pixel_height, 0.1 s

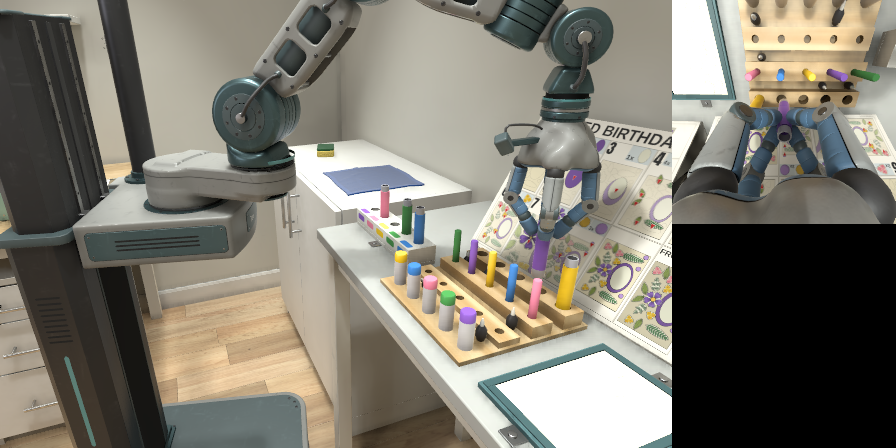R 309 265 615, 1 100 0, 42 0 91, 14, tips 0 -17 156, 18 0 157, 0 16 157, -15 0 157. Base. Camera 406, -1 38 92, 100 3 0

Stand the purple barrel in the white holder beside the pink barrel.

R526206161500500500486t500509495i482500491m500483490r518500490 B500500500
